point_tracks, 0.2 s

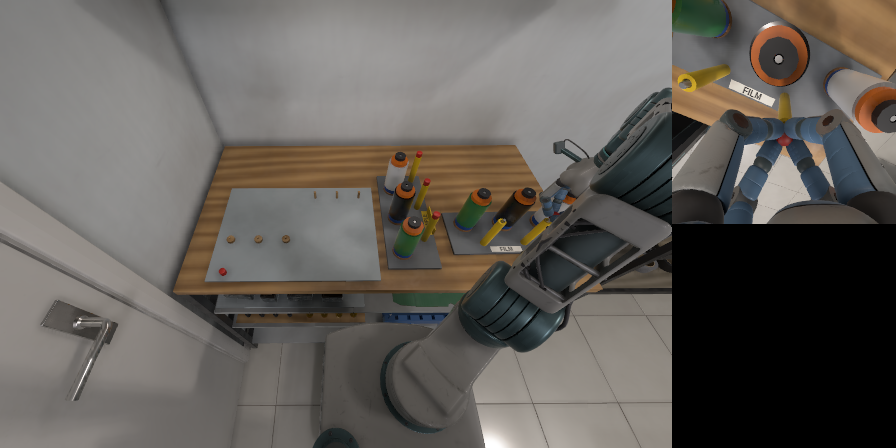R 553 -29 667, 0 58 82, 95 25 -18, 11, tips 0 -13 156, 13 0 157, 0 17 157, -16 0 156. Base. Head 2 55. Camera 686, 0 -57 -82
0: (592.9, 177.4, 0.569)
1: (548.3, 210.1, 0.670)
2: (561.8, 213.0, 0.664)
3: (0.000, -0.013, 0.156)
4: (0.013, 0.000, 0.157)
5: (0.000, 0.017, 0.157)
6: (-0.016, 0.000, 0.156)
base: (0.000, 0.000, 0.000)
head: (0.033, 0.960)

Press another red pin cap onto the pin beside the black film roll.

0: (588.2, 181.7, 0.580)
1: (547.3, 213.7, 0.680)
2: (555.9, 215.6, 0.676)
3: (0.000, 0.002, 0.147)
4: (-0.013, 0.002, 0.140)
5: (-0.001, -0.012, 0.138)
6: (0.011, 0.002, 0.138)
